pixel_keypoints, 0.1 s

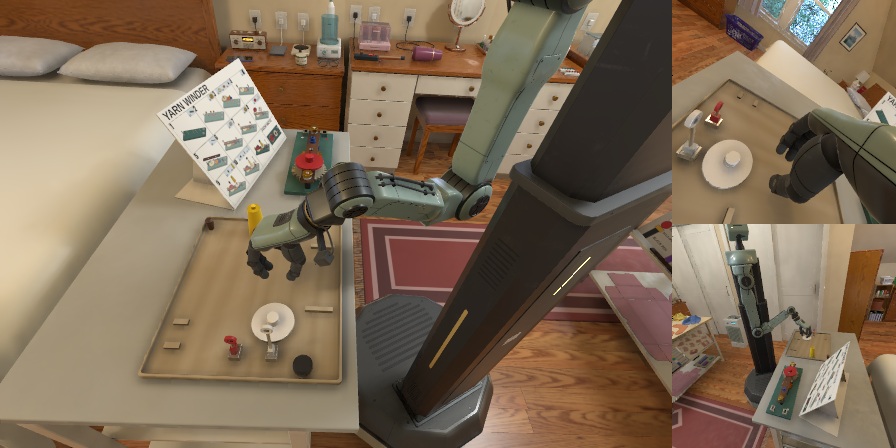R -119 97 661, -6 70 71, -97 -20 12, 34, tips 19 30 149, 31 83 150, 8 83 150, -13 48 80. Base. Camera 630, 5 -71 -70

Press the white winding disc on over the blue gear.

R432539457452603459424592463t500499500i500500500m500500500r500500500 B500500500
